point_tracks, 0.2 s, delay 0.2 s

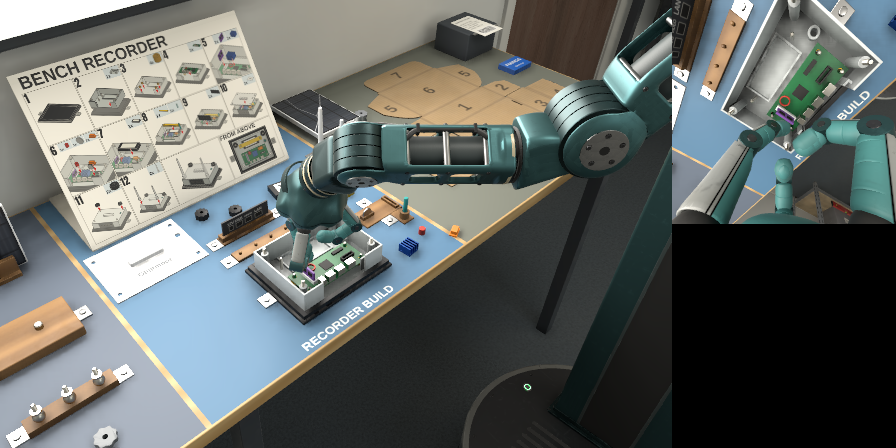R -42 45 887, -9 71 70, 73 52 -44, 10, tips 0 0 153, 17 10 112, -17 10 112. Base. Camera 1486, 1 -76 -65
0: (311.9, 193.6, 0.802)
1: (300.4, 247.4, 0.893)
2: (314.4, 258.2, 0.880)
3: (0.000, 0.000, 0.153)
4: (0.017, 0.010, 0.112)
5: (-0.017, 0.010, 0.112)
base: (0.000, 0.000, 0.000)

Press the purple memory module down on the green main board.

0: (337.8, 221.9, 0.793)
1: (304.0, 252.5, 0.893)
2: (317.0, 267.5, 0.888)
5: (-0.017, 0.010, 0.113)
